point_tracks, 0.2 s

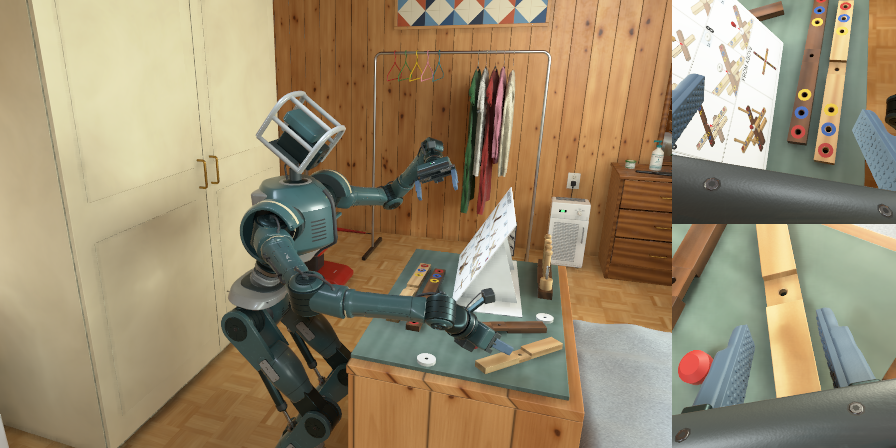R 373 274 1188, 74 44 51, 42 28 -86, 47. L 331 -108 1690, -4 78 -63, -88 26 39, 110. Base. Camera 1544, -1 -95 -31
0: (465.3, 324.8, 1.127)
1: (487.6, 335.5, 1.217)
2: (507.8, 349.5, 1.159)
10: (433.4, 164.1, 1.766)
11: (417.4, 195.6, 1.715)
12: (455.6, 184.1, 1.665)
base: (0.000, 0.000, 0.000)

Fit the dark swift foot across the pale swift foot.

0: (465.3, 324.8, 1.127)
1: (487.5, 335.5, 1.217)
2: (507.8, 349.5, 1.160)
10: (433.4, 164.0, 1.766)
11: (417.4, 195.5, 1.715)
12: (455.6, 184.1, 1.665)
